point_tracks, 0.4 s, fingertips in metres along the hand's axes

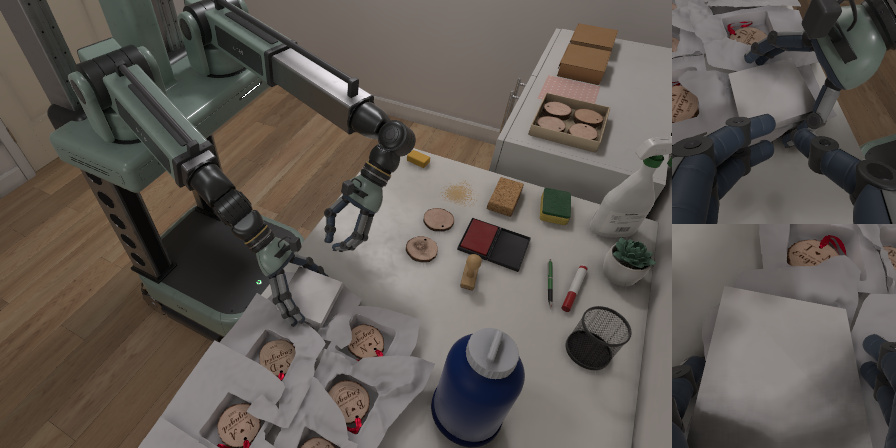R -56 153 983, 62 76 22, -37 52 -77, 123, tips 0 -71 145, 12 69 146, -12 69 146. L 0 35 969, -50 84 19, -68 -52 51, 14, tips 0 16 145, 12 -15 147, -12 -15 147. Camera 846, -3 -69 -73
0: (272.1, 253.0, 0.957)
1: (321.7, 274.4, 1.038)
2: (293.8, 317.6, 0.928)
3 thumb: (0.000, -0.071, 0.145)
4 index: (0.012, 0.069, 0.146)
5 middle: (-0.012, 0.069, 0.146)
10: (364.1, 190.9, 0.946)
11: (329.3, 235.5, 0.978)
12: (340.4, 244.2, 0.961)
13 thumb: (0.000, 0.016, 0.145)
14 index: (0.012, -0.015, 0.147)
15 middle: (-0.012, -0.015, 0.147)

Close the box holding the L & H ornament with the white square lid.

0: (272.3, 253.3, 0.957)
1: (319.1, 278.8, 1.027)
2: (297.0, 313.0, 0.940)
3 thumb: (0.000, -0.055, 0.145)
4 index: (0.012, 0.052, 0.147)
5 middle: (-0.012, 0.056, 0.146)
10: (364.1, 191.0, 0.946)
11: (329.3, 235.5, 0.978)
12: (340.5, 244.4, 0.960)
13 thumb: (0.000, 0.017, 0.145)
14 index: (0.012, -0.014, 0.147)
